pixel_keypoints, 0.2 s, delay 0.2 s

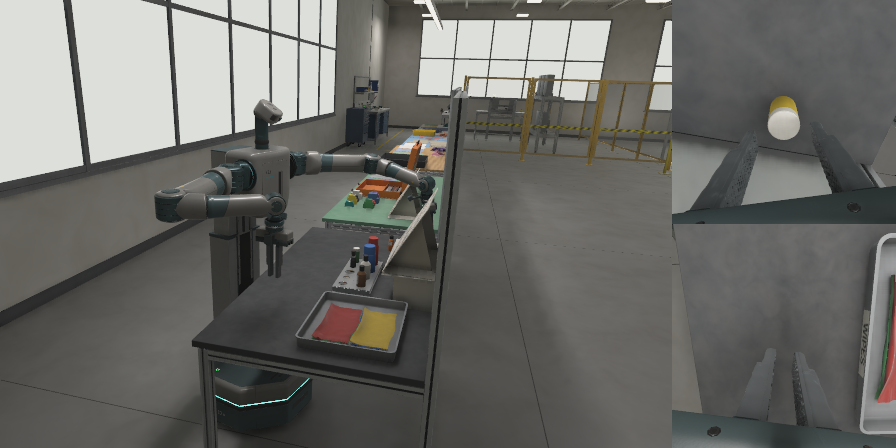R -222 178 1715, -4 96 29, 91 15 -38, 20. L 478 46 2446, 10 95 30, -10 -29 95, 63. Base. Camera 832, 3 -96 -29

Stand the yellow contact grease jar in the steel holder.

L590483502589512502593519502 B500500500
